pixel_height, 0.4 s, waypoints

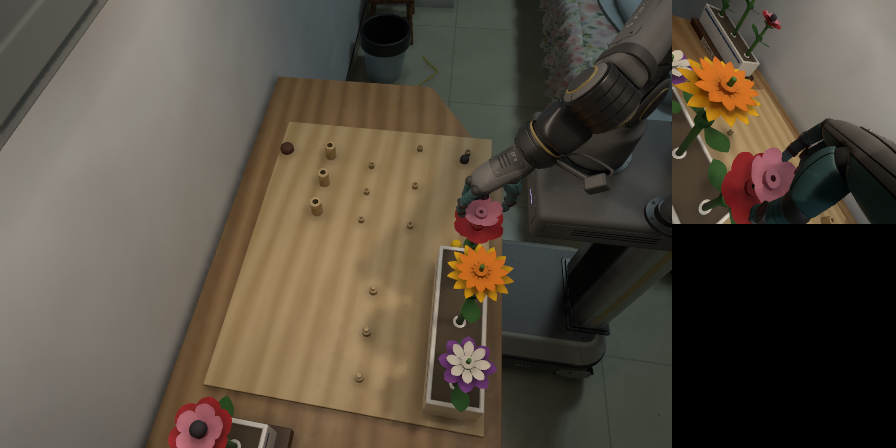R 174 600 393, -1 100 0, -99 -1 -12, 35, tips 13 5 105, 13 69 106, 6 37 59. Base. Camera 878, -6 85 53, 100 7 0

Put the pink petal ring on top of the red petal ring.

R480213266500500500498t500502500i500498500m500500500 B500500500
